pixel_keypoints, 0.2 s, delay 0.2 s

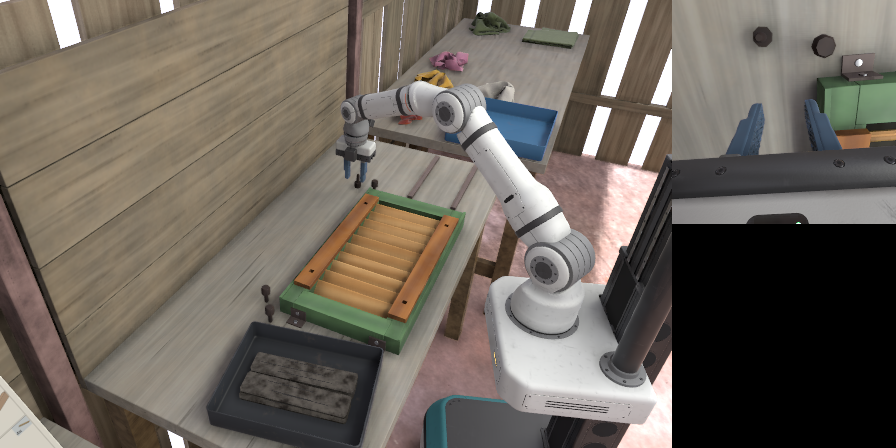R 59 -148 1663, 1 79 62, 90 26 -34, 40. Base. Camera 1733, 2 -81 -58

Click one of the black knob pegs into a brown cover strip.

R515378486511418497526422500 B500500500
